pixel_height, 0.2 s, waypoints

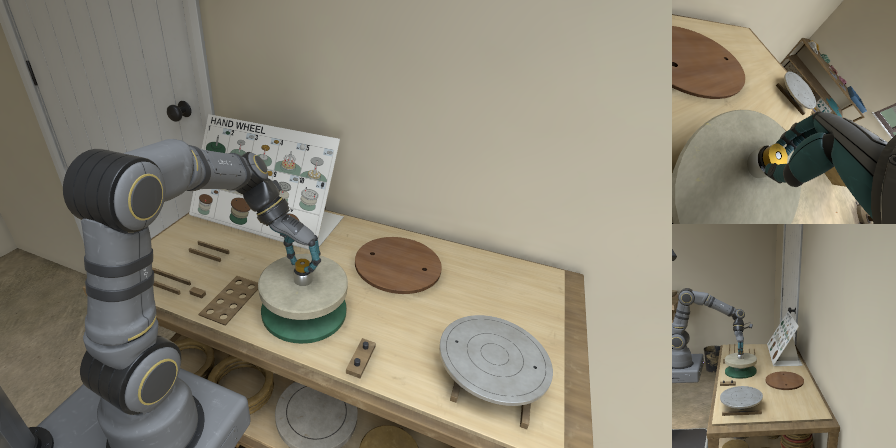R -60 553 693, 0 100 0, 91 0 -42, 23, tips 13 21 104, 17 57 106, 3 55 105. Base. Camera 701, 1 55 84, 100 -2 0

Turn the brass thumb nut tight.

R301262148499595499485t503516495i500488497m500497499 B500501500
